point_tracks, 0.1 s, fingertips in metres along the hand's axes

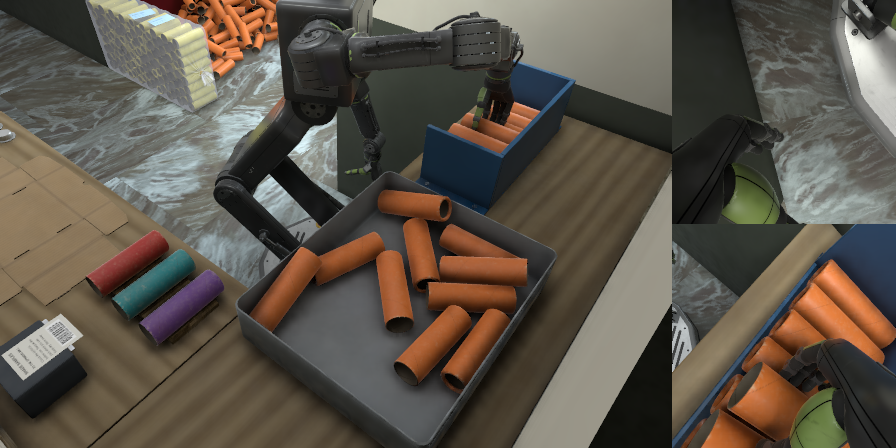R 378 -259 1366, -26 90 33, 53 -15 83, 63, tips 15 6 124, 21 82 125, 4 86 124, -13 87 122, -28 89 109. L 90 -166 2032, -62 30 73, -74 -52 -42, 96, tips 15 12 123, 21 -106 124, 4 -106 125, -13 -107 122, -28 -104 102. Base. Camera 1685, -1 -70 -71
0: (496.3, 78.4, 1.326)
1: (474.5, 124.0, 1.332)
2: (484.1, 124.2, 1.401)
3 thumb: (0.015, 0.006, 0.124)
4 index: (0.021, 0.082, 0.125)
5 middle: (0.004, 0.086, 0.124)
6 ring: (-0.013, 0.087, 0.122)
7 little: (-0.028, 0.089, 0.109)
10: (379.2, 168.8, 1.945)
11: (347.3, 172.0, 2.008)
12: (368.9, 188.5, 2.056)
13 thumb: (0.015, 0.012, 0.123)
14 index: (0.021, -0.106, 0.124)
15 middle: (0.004, -0.106, 0.125)
16 ring: (-0.013, -0.107, 0.122)
17 little: (-0.028, -0.104, 0.102)
base: (0.000, 0.000, 0.000)

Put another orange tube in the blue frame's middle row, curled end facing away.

0: (495.6, 80.3, 1.328)
1: (472.9, 125.9, 1.328)
2: (484.1, 126.0, 1.409)
3 thumb: (0.015, 0.004, 0.124)
4 index: (0.021, 0.101, 0.123)
5 middle: (0.004, 0.092, 0.125)
10: (379.3, 168.8, 1.945)
11: (347.3, 172.0, 2.008)
12: (369.0, 188.5, 2.057)
